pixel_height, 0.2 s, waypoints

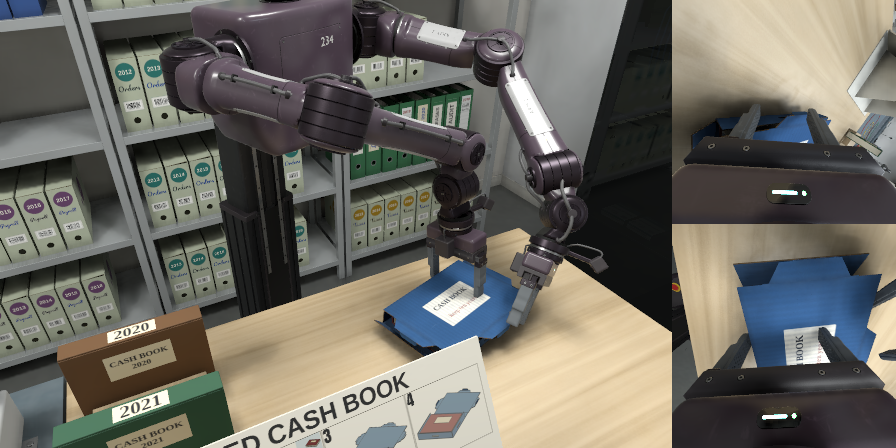R 223 644 777, 8 99 -10, 65 -13 -75, 98. L 314 645 665, -40 80 -44, -46 -59 -66, 67. Base. Camera 693, -2 54 84, 100 3 0

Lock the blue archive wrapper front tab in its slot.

R454280047497501497498 L511317046525506494494 B500500500
